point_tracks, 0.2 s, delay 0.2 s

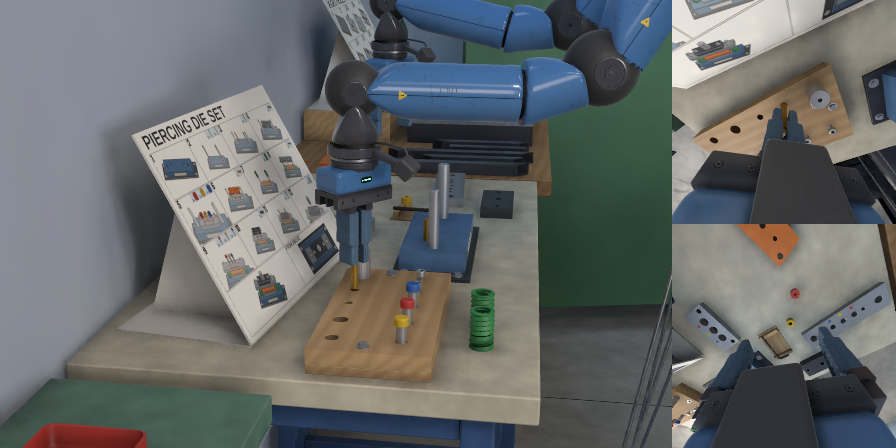R 99 -186 1890, 1 96 28, 58 -24 78, 94. L 24 40 1383, 1 96 28, 77 -18 61, 9. Base. Camera 513, -1 -96 -28
0: (389.0, 57.6, 1.856)
1: (371.6, 127.7, 1.846)
2: (404.7, 117.9, 1.935)
10: (352.9, 166.0, 1.349)
11: (361.1, 250.3, 1.392)
12: (344.8, 254.5, 1.374)
base: (0.000, 0.000, 0.000)

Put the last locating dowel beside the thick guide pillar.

0: (389.2, 57.5, 1.856)
1: (371.8, 127.6, 1.846)
2: (404.8, 117.8, 1.935)
10: (364.7, 124.6, 1.371)
11: (370.8, 209.7, 1.409)
12: (358.7, 211.8, 1.399)
